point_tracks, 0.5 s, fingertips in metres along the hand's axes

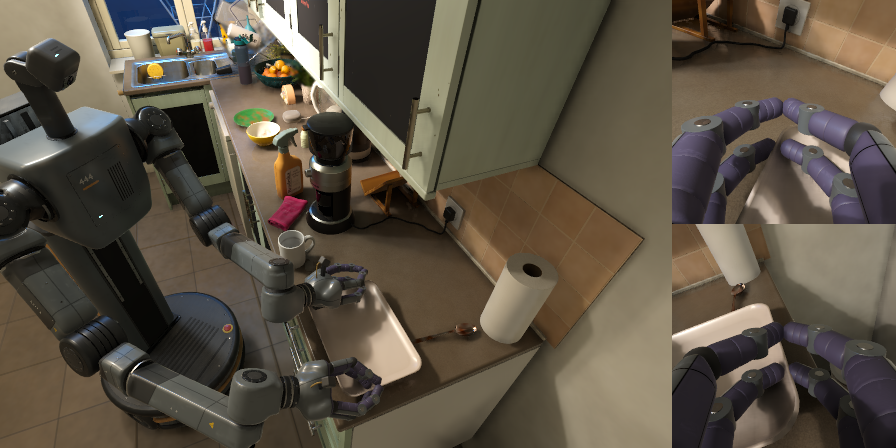R 76 359 812, 90 14 42, 13 83 -55, 0, tips 22 -8 175, 22 9 175, -22 12 176, -22 -9 176. L 67 153 1034, 76 -12 64, 64 34 -69, 0, tips 22 7 175, 22 -10 176, -22 -16 176, -22 6 175. Camera 879, 1 -74 -68
0: (319.8, 388.9, 0.761)
1: (368.7, 381.3, 0.817)
2: (370.3, 391.0, 0.806)
3 thumb: (0.022, -0.008, 0.175)
4 index: (0.022, 0.009, 0.175)
5 middle: (-0.022, 0.012, 0.176)
6 ring: (-0.022, -0.009, 0.176)
10: (325.7, 287.5, 0.957)
11: (361.3, 279.1, 1.027)
12: (356.5, 275.9, 1.041)
13 thumb: (0.022, 0.007, 0.175)
14 index: (0.022, -0.010, 0.176)
15 middle: (-0.022, -0.016, 0.176)
16 ring: (-0.022, 0.006, 0.175)

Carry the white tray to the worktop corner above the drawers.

0: (319.4, 396.8, 0.778)
1: (367.4, 388.9, 0.834)
2: (369.0, 398.8, 0.822)
3 thumb: (0.022, -0.006, 0.174)
4 index: (0.022, 0.006, 0.174)
5 middle: (-0.022, 0.006, 0.174)
6 ring: (-0.022, -0.005, 0.174)
10: (325.7, 295.3, 0.975)
11: (360.7, 286.9, 1.045)
12: (356.0, 283.7, 1.059)
13 thumb: (0.022, 0.004, 0.174)
14 index: (0.022, -0.007, 0.174)
15 middle: (-0.022, -0.012, 0.174)
16 ring: (-0.022, 0.004, 0.173)
